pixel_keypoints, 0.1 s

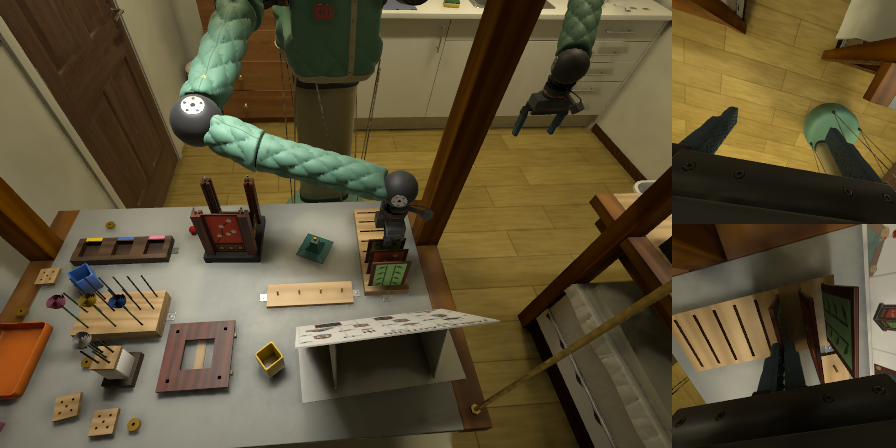R 146 47 998, -3 63 77, 7 77 -63, 4. L 626 -296 1108, -3 63 78, -99 8 -10, 110. Base. Camera 937, 3 -63 -78

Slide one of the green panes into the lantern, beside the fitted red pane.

R558470473551510473551517478 L714308500 B500500500
